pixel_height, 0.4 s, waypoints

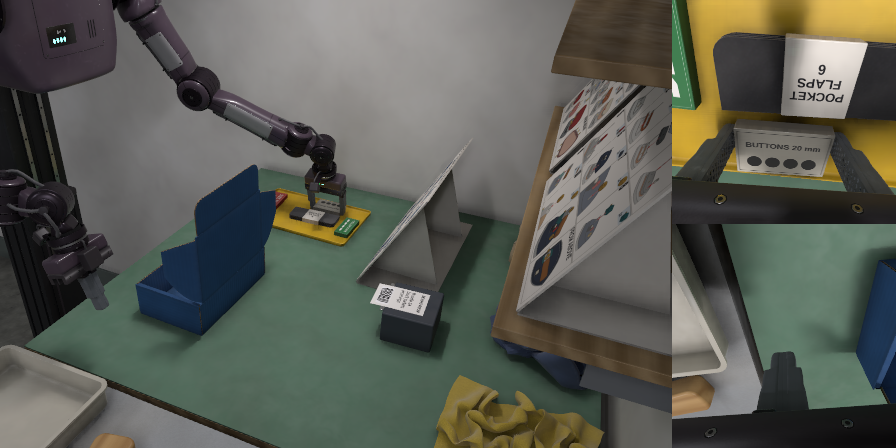R -423 689 858, 31 94 -14, 42 0 91, 0. L 5 802 1475, 9 97 23, -93 0 38, 85. Base. Camera 823, 2 50 86, 100 -4 0

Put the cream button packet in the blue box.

R099301134 L326202038497503498489 B500500500
